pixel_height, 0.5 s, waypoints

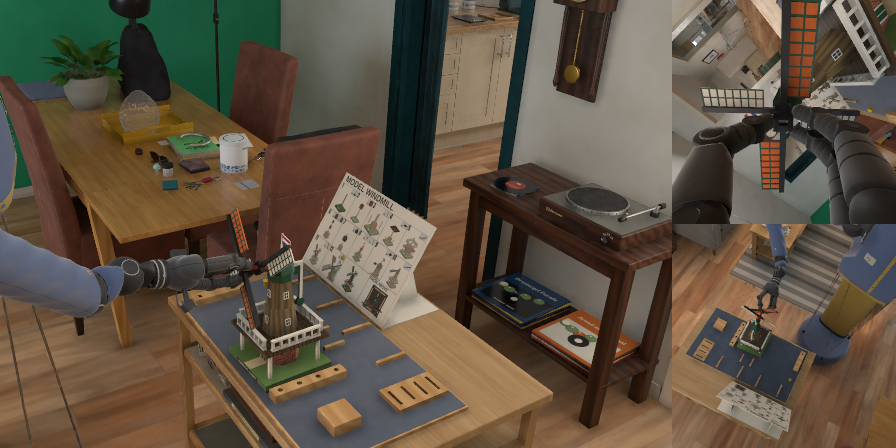R -181 827 1441, 78 24 58, -56 67 49, 20, tips 0 -23 176, 15 20 178, -15 20 177. Base. Camera 1126, 2 44 90, 100 -4 0

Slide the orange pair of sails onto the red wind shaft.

R245268295500499500485t500512496i500489496m500491497 B500500499
